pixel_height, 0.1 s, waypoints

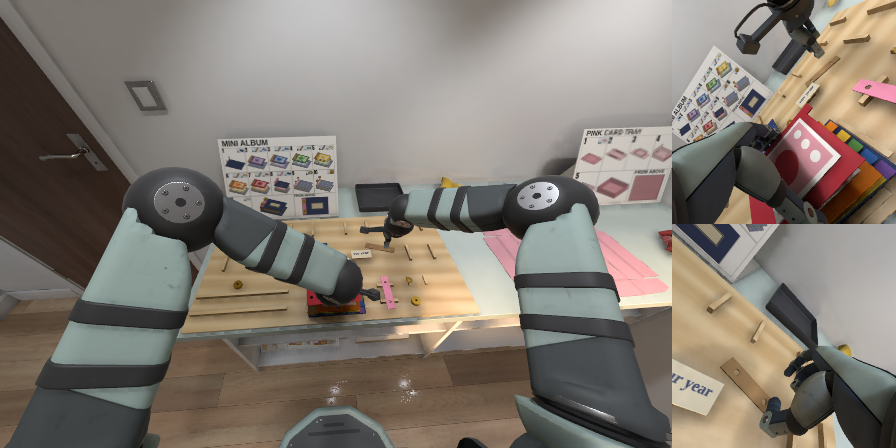R 165 559 485, 0 100 -1, 24 1 97, 20, tips 14 16 90, 14 62 91, 6 37 62, -8 33 55. L -1 541 310, 0 100 3, 8 3 -100, 81, tips 13 18 99, 17 -92 102, 3 -89 106, -11 -91 102. Base. Camera 615, 0 71 71, 100 0 0

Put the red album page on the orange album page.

R385239056500499501499t500501500i500500500m500500500r500500500 L335283074499501501500t498496501i500503502m500503500r500503501 B501499501
